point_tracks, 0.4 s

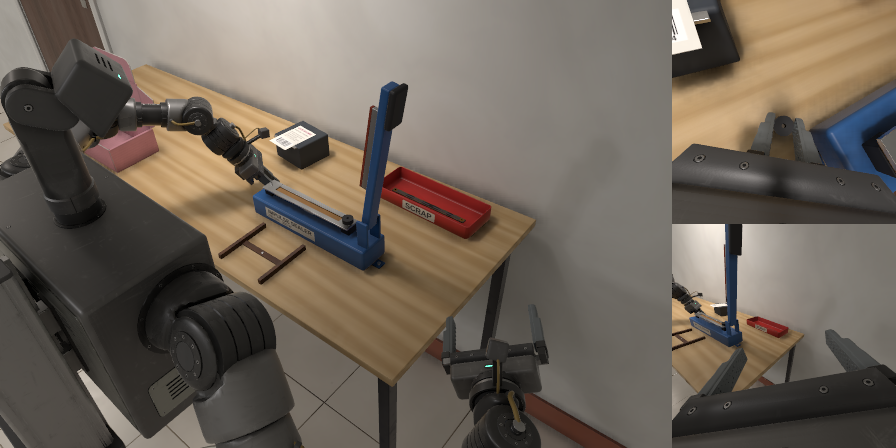R 231 144 831, 17 -58 80, 92 -21 -35, 110. L -168 -108 1538, 60 55 57, 16 62 -77, 26. Base. Camera 1683, -6 -77 -64
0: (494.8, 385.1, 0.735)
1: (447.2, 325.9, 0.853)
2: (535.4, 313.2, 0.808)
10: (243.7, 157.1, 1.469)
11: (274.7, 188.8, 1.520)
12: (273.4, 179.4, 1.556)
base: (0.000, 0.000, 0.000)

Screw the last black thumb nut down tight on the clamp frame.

0: (494.6, 385.1, 0.735)
1: (447.1, 325.8, 0.853)
2: (535.3, 313.1, 0.808)
10: (243.2, 155.2, 1.465)
11: (273.9, 184.3, 1.527)
12: (273.4, 180.2, 1.542)
base: (0.000, 0.000, -0.001)
